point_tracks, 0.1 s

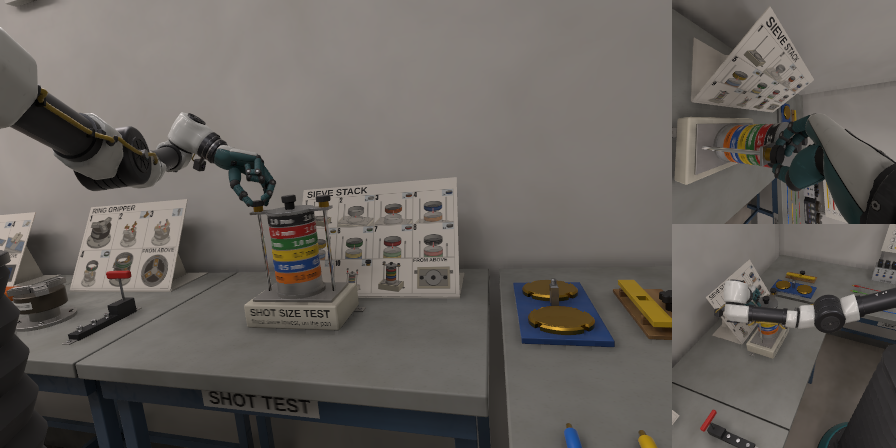R -179 -54 985, 34 87 -35, 89 -19 41, 19, tips 14 30 124, 25 68 125, 5 61 122, -10 43 56, -22 42 51. Base. Camera 367, -11 -98 -17
0: (241.3, 155.5, 1.027)
1: (247.1, 200.4, 0.977)
2: (264.0, 197.5, 0.993)
3: (0.014, 0.030, 0.124)
4: (0.025, 0.068, 0.125)
5: (0.005, 0.061, 0.122)
6: (-0.010, 0.043, 0.056)
7: (-0.022, 0.042, 0.051)
base: (0.000, 0.000, 0.000)

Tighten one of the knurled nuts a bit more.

0: (242.6, 156.8, 1.026)
1: (250.6, 201.2, 0.977)
2: (262.0, 199.4, 0.987)
3: (0.014, 0.029, 0.124)
4: (0.025, 0.069, 0.125)
5: (0.005, 0.062, 0.122)
6: (-0.011, 0.042, 0.056)
base: (0.000, 0.000, -0.001)
